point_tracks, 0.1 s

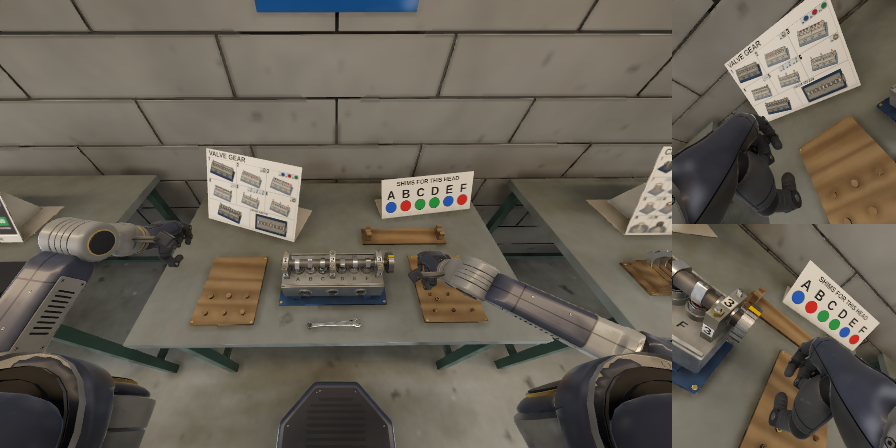R 258 159 674, 0 66 75, -1 -75 66, 12, tips 17 28 107, 17 66 108, 7 43 74, -10 40 66, -21 39 60. L -402 75 598, 0 66 76, 1 76 -66, 20, tips 17 -22 106, 17 -72 108, 6 -43 74, -10 -40 66, -22 -39 60. Base. Head 0 49. Camera 742, 0 -66 -75
0: (434.1, 253.6, 0.584)
1: (422.2, 280.7, 0.664)
2: (419.4, 271.0, 0.685)
3: (0.017, 0.028, 0.107)
4: (0.017, 0.066, 0.108)
5: (0.007, 0.043, 0.074)
6: (-0.010, 0.040, 0.066)
7: (-0.021, 0.039, 0.060)
10: (157.5, 221.4, 0.507)
11: (181.1, 257.5, 0.584)
12: (187.6, 244.9, 0.611)
13: (0.017, -0.022, 0.106)
14: (0.017, -0.072, 0.108)
15: (0.006, -0.043, 0.074)
16: (-0.010, -0.040, 0.066)
17: (-0.022, -0.039, 0.060)
base: (0.000, 0.000, 0.000)
head: (0.001, 0.851)

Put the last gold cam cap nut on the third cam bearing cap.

0: (445.6, 262.5, 0.601)
1: (432.5, 287.8, 0.681)
2: (429.9, 278.2, 0.702)
10: (157.5, 221.4, 0.507)
11: (181.1, 257.7, 0.584)
12: (187.6, 244.9, 0.611)
